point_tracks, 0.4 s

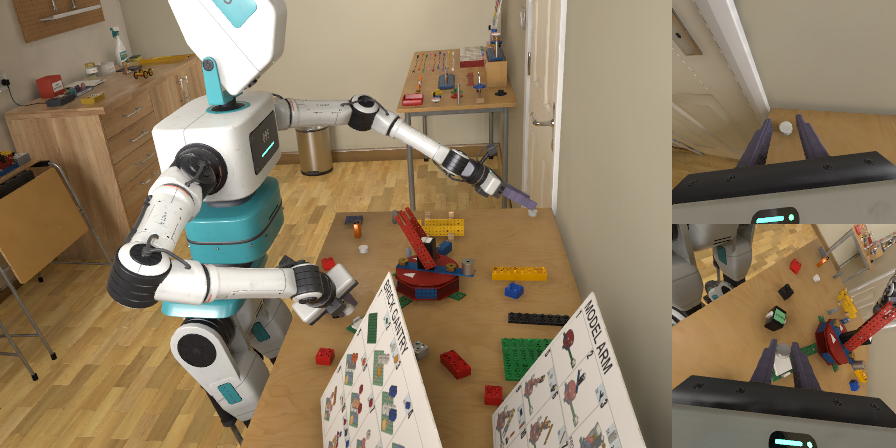R 21 181 1372, 30 28 91, 74 -67 -4, 26. L 559 -66 1808, 87 41 28, 9 42 -91, 44. Base. Camera 1607, -10 -90 -42
0: (327.5, 295.4, 1.262)
1: (336.8, 311.9, 1.372)
2: (352.2, 298.0, 1.371)
10: (493.9, 182.7, 1.775)
11: (531.0, 204.6, 1.779)
12: (522.8, 196.1, 1.837)
base: (0.000, 0.000, 0.000)

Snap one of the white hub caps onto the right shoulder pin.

0: (345.3, 273.6, 1.284)
1: (358.7, 300.5, 1.380)
2: (363.5, 283.7, 1.394)
10: (494.0, 182.7, 1.775)
11: (531.0, 204.6, 1.779)
12: (522.9, 196.1, 1.837)
